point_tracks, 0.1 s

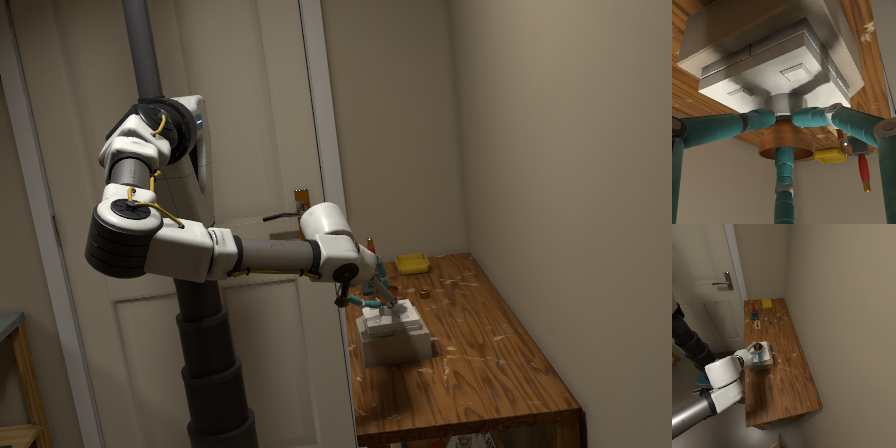R 98 156 1515, 39 50 77, -65 -44 62, 16, tips 0 -15 199, 12 7 199, -13 8 200. Base. Camera 633, -12 -96 -23
0: (361.3, 273.2, 1.423)
1: (389.1, 304.1, 1.504)
2: (376.8, 295.0, 1.526)
3: (0.000, -0.015, 0.199)
4: (0.012, 0.007, 0.199)
5: (-0.013, 0.008, 0.200)
base: (0.000, 0.000, 0.000)

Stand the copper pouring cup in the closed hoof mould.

0: (358.1, 269.7, 1.411)
1: (387.1, 301.6, 1.491)
2: (373.1, 291.3, 1.517)
3: (0.000, -0.018, 0.199)
4: (0.015, 0.009, 0.199)
5: (-0.016, 0.009, 0.200)
